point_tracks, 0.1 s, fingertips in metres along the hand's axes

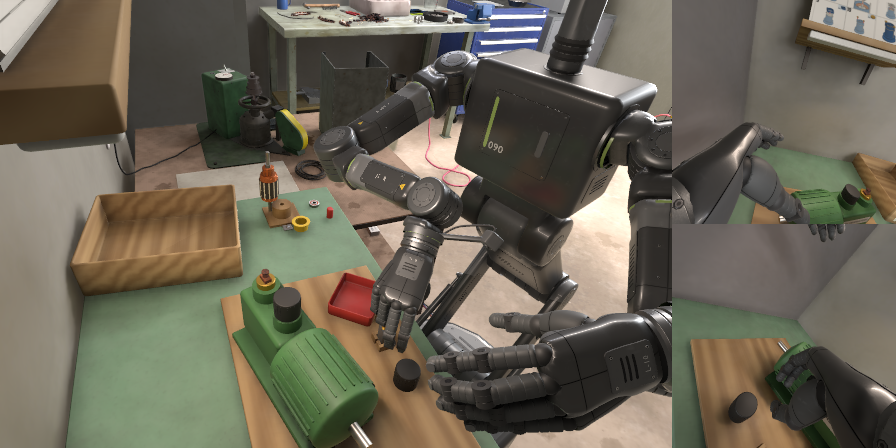R 107 181 667, -10 89 45, -46 36 -81, 27, tips 15 26 124, 24 69 125, 6 68 125, -10 40 66, -21 39 59. L 132 114 392, -67 13 73, 70 -22 68, 96, tips 15 12 123, 21 -106 124, 4 -106 125, -13 -107 122, -28 -104 102. Base. Camera 670, 6 -80 -60
0: (414.5, 272.6, 0.613)
1: (405.2, 325.9, 0.686)
2: (395.6, 342.5, 0.648)
3 thumb: (0.015, 0.026, 0.124)
4 index: (0.024, 0.069, 0.125)
5 middle: (0.006, 0.068, 0.125)
6 ring: (-0.010, 0.040, 0.066)
7 little: (-0.021, 0.039, 0.059)
10: (621.0, 357.0, 0.304)
11: (499.1, 319.8, 0.431)
12: (441.0, 370.5, 0.352)
13 thumb: (0.015, 0.012, 0.123)
14 index: (0.021, -0.106, 0.124)
15 middle: (0.004, -0.106, 0.125)
16 ring: (-0.013, -0.107, 0.122)
17 little: (-0.028, -0.104, 0.102)
base: (0.000, 0.000, 0.000)

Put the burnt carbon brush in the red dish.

0: (407.1, 242.0, 0.608)
1: (397.1, 306.8, 0.665)
2: (385.3, 317.8, 0.627)
3 thumb: (0.015, 0.027, 0.124)
4 index: (0.024, 0.067, 0.125)
5 middle: (0.006, 0.067, 0.125)
6 ring: (-0.010, 0.041, 0.066)
7 little: (-0.021, 0.039, 0.060)
10: (620.9, 356.8, 0.304)
11: (499.1, 319.9, 0.431)
12: (440.9, 370.5, 0.352)
